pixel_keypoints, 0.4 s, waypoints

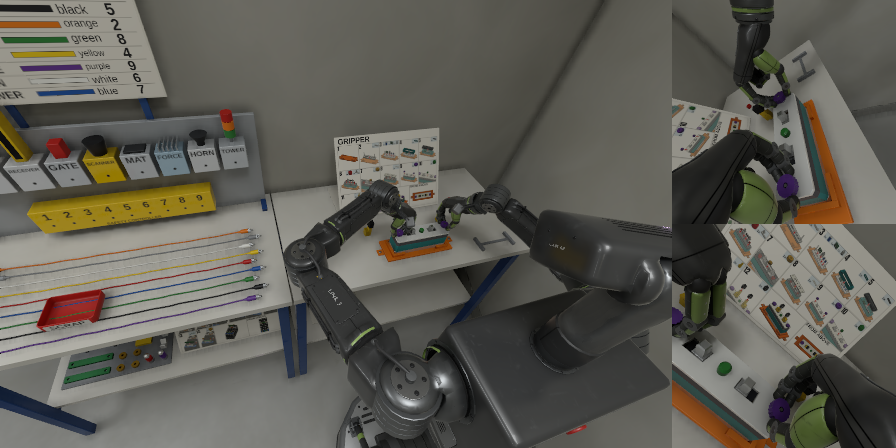R 374 -1 1028, -5 70 71, -37 -68 64, 19, tips 16 30 124, 24 64 125, 6 63 125, -9 40 62, -21 39 56. L 208 27 987, -8 69 72, -84 34 -41, 20, tips 15 -29 124, 23 -65 125, 6 -64 125, -9 -40 62, -21 -39 56. Base. Camera 815, 7 -69 -72

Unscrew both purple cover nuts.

R619458501611500509604495492t501513497i499494498m500496499r500500496l500501498 L571470499561514500562507499t502490497i499506498m500507497r499500496l500500497 B500500500
